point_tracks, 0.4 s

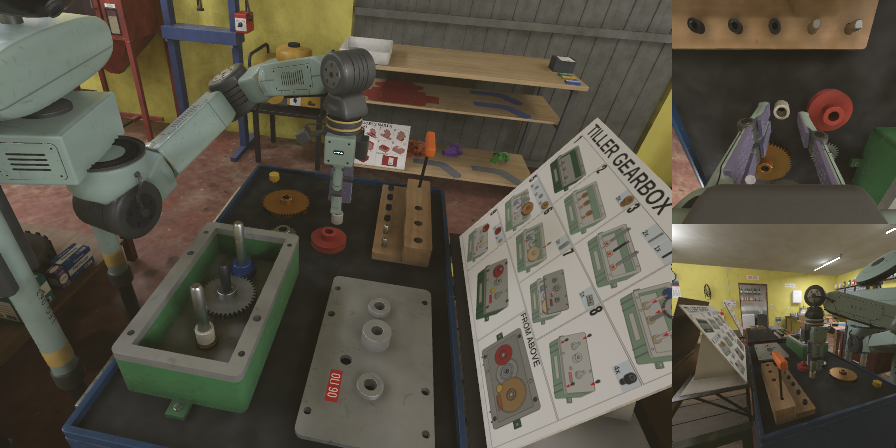R 4 -49 800, -6 82 58, -17 56 -81, 35. Base. Camera 480, 6 -81 -58
0: (341.5, 142.2, 0.731)
1: (339.5, 191.5, 0.822)
2: (334.8, 205.6, 0.778)
base: (0.000, 0.000, 0.000)

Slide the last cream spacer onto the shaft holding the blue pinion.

0: (341.9, 142.2, 0.732)
1: (340.1, 191.2, 0.824)
2: (335.5, 205.4, 0.779)
